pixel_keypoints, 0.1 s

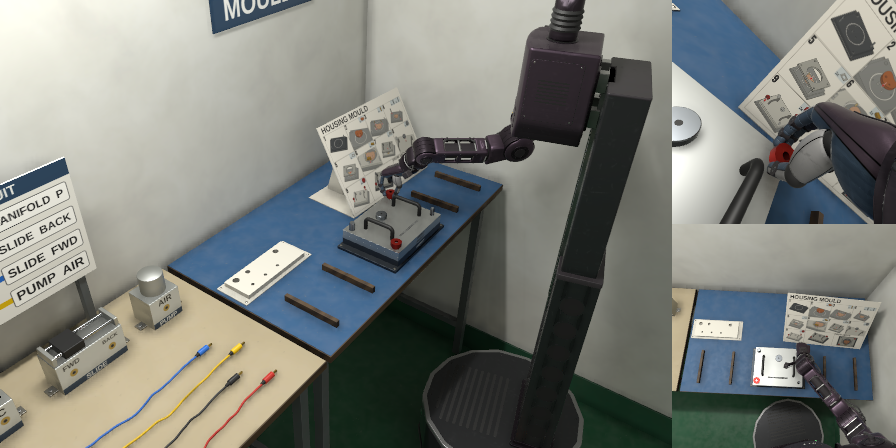R 165 -94 1876, -2 82 58, -80 -35 48, 20, tips 12 22 104, 20 52 105, 6 58 105, -8 36 47, -18 35 42. Base. Camera 1070, 0 -82 -57

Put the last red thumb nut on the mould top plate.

R555402500560457499546449501t500497500i500503500m499503500r499500500l500500500 B500500500
